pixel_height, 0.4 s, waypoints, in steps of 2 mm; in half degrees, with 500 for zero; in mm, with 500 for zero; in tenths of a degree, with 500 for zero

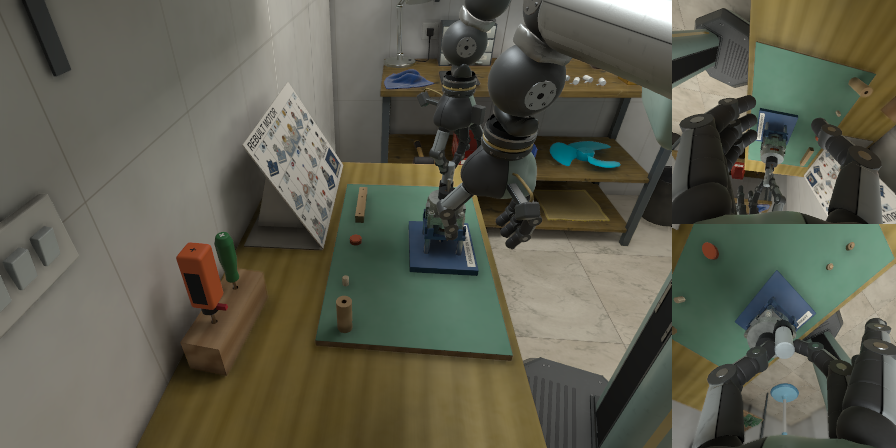R 218 408 777, 0 100 -2, 75 1 66, 16, tips 0 -17 144, 23 92 138, 0 16 146, -23 88 140. L 199 373 501, 0 99 17, -100 0 -3, 64, tips 0 42 145, 23 -40 146, 0 -40 147, -23 -40 146. Base. Camera 1459, -2 58 82, 100 4 0

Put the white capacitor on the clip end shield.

R448164524500500500485t500528484i500492505m500458473r500491505 L479229543500500500501t500500500i500500500m500500500r500500500 B500500500
